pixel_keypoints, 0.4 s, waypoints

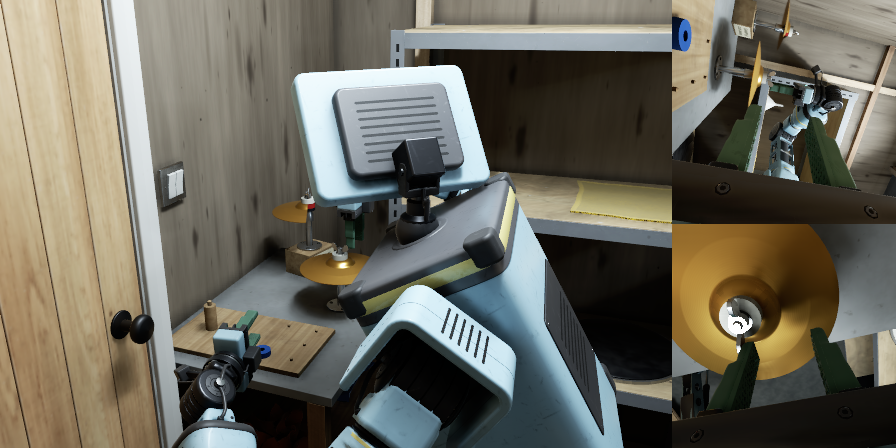R 47 38 1559, 2 94 34, 40 -32 86, 47. L -158 195 1194, 22 -40 89, -4 -91 -40, 40. Base. Camera 726, -2 -94 -33

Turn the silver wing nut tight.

R501455492498533489506517496 L392709500 B500500500
